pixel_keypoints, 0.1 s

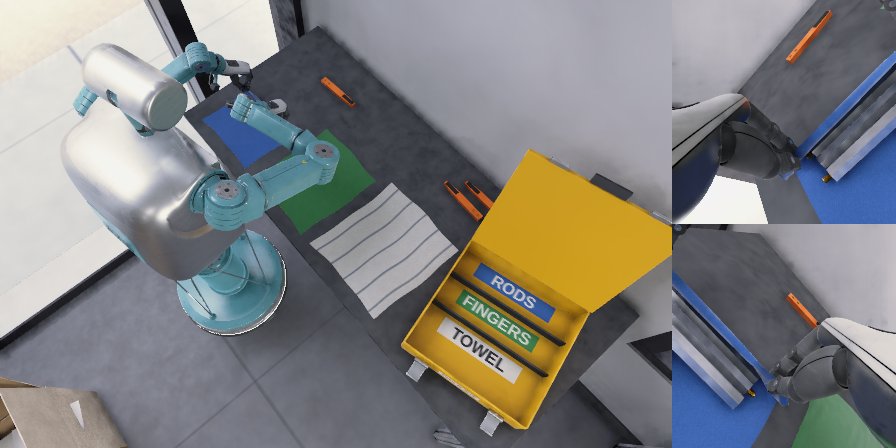R -191 -334 1539, 4 39 92, 69 -68 25, 0, tips 15 41 125, 22 51 126, 5 49 124. L -315 -474 1604, 4 39 92, -84 51 -17, 0, tips 15 -40 125, 22 -50 126, 6 -49 126. Base. Camera 1339, -4 -39 -92

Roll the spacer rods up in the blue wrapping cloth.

R435316500439353499443347500t504531484i496478489m500492495 L400260500405298500410294500t504468484i496523488m499510495 B500500500
